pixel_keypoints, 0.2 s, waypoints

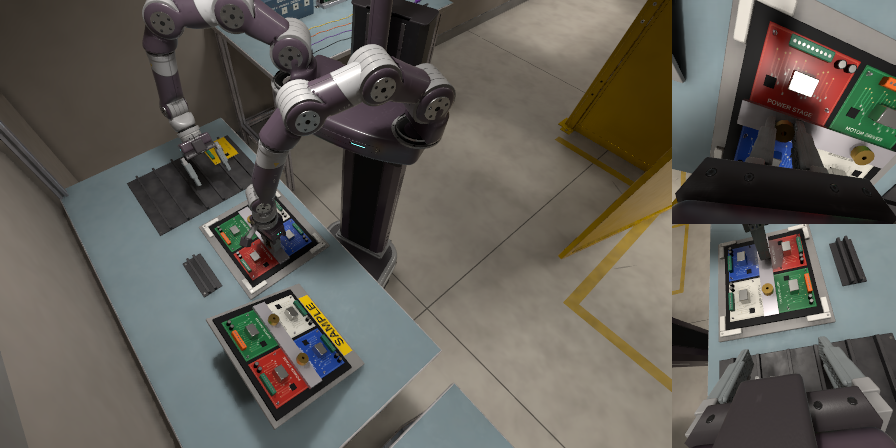R -392 -158 1155, 39 84 37, -78 51 -37, 94. L -194 60 1104, -1 56 83, -75 -55 37, 25. Base. Camera 1835, 1 -56 -83

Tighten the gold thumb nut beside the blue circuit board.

R357372500 L430494500432519504440538495 B500500500
